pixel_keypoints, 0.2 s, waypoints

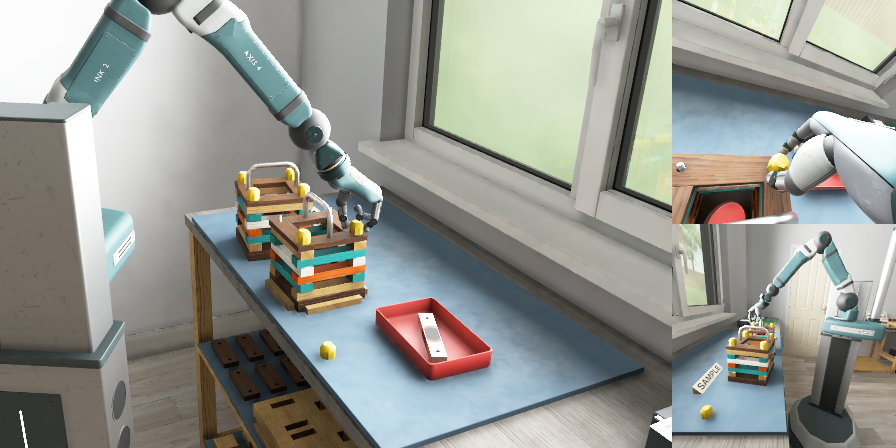R 42 1 1411, -12 79 61, 99 16 -2, 15, tips 14 25 124, 15 66 126, 7 44 74. Base. Camera 714, 3 -92 -38

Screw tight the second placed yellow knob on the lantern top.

R529414523510499496529499506t500496500i500503500m500500501 B500500500
